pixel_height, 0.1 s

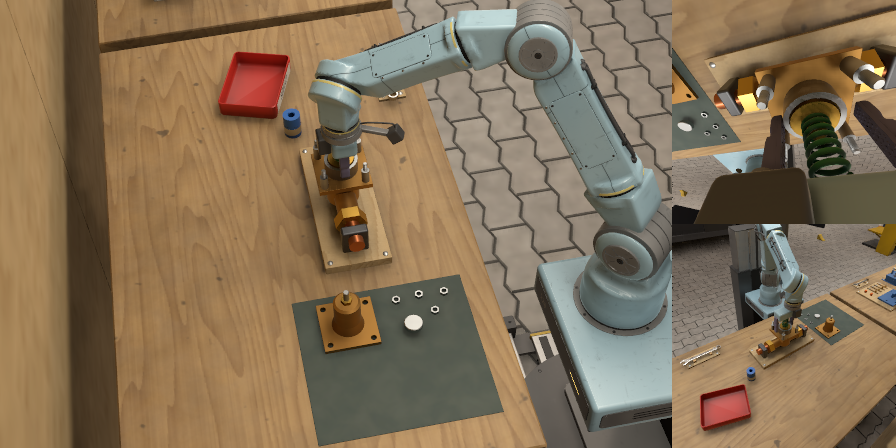R -50 1345 1246, 1 100 0, -18 1 98, 70. Base. Camera 1480, -4 77 64, 100 5 0

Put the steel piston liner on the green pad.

R343168135500500500460 B500500500
